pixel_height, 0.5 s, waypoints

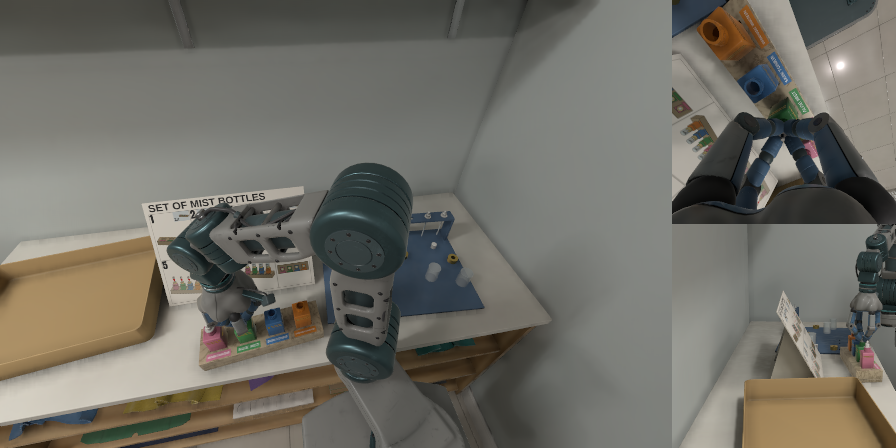R -220 590 297, -1 100 4, -87 1 -48, 7, tips 0 -12 156, 11 0 156, 0 14 156, -16 0 154. Base. Camera 720, 0 70 72, 100 0 0

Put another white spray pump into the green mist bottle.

R239317128500500500503t500498500i502500500m500502500r498500500 B500500500
